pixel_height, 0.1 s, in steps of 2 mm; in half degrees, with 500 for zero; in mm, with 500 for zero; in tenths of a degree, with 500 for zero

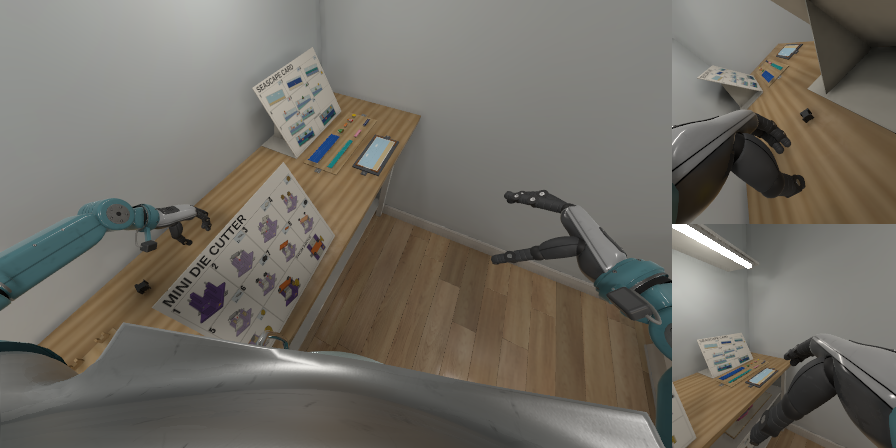R 294 343 234, -58 64 50, 35 -35 87, 96, tips 15 -12 123, 21 106 124, 4 106 125. L -404 589 380, 0 100 0, -50 0 -87, 45, tips 15 -17 124, 23 -77 125, 6 -77 125. Base. Camera 1552, 0 82 58, 100 0 0

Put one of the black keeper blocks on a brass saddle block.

R506227605 L196233482500500500499t500500500i500500500m500501500 B518493456
